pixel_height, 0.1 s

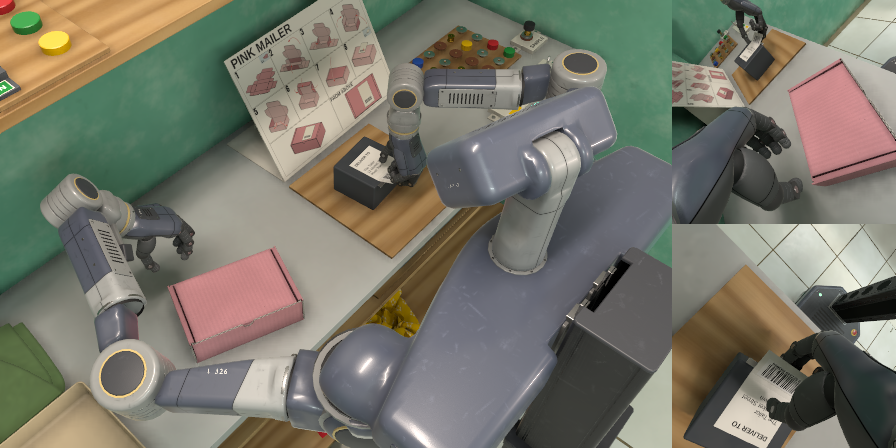R 112 1018 984, -46 82 34, 66 57 -49, 30, tips 16 24 124, 24 69 125, 6 70 125, -10 41 66, -21 39 60. L -304 959 702, -3 100 -2, -81 -3 -58, 39, tips 15 -20 124, 21 -74 126, 4 -74 126, -12 -75 122, -27 -76 109. Base. Camera 1117, 0 78 63, 100 1 0

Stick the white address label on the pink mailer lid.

R391165103500500500493t499503500i500495500m500495500l500500500 L168258158500500500499t500500500i500501500m500500500r500500500 B500500500
